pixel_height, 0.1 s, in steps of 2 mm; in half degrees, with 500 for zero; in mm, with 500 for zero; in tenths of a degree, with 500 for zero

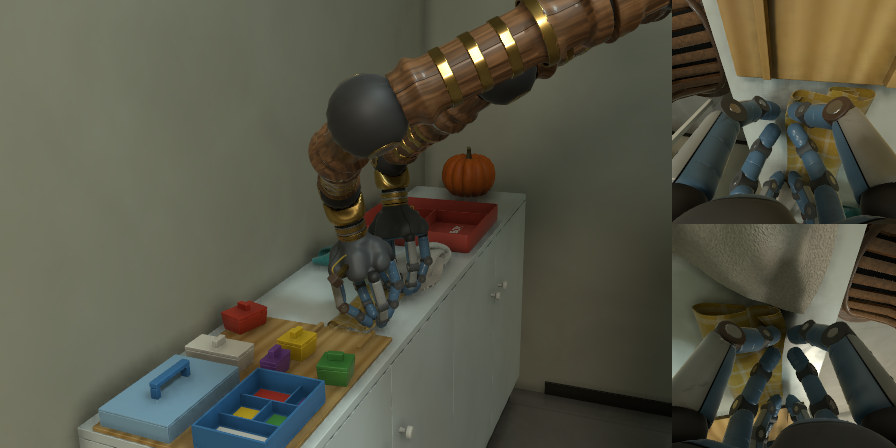R 125 607 1503, 8 97 -23, 33 -24 -91, 19, tips 0 -20 179, 20 0 179, 0 19 179, -20 0 179. L 56 608 1353, 23 97 8, -91 24 -32, 20, tips 0 20 179, 20 0 179, 0 -20 179, -19 0 179. Base. Camera 1391, -1 29 96, 100 4 0

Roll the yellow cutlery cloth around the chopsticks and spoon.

R403285392500500500502t500498500i501500500m500502500r498500500 L375314392500500500503t500503500i501500500m500498500r498500500 B500500500
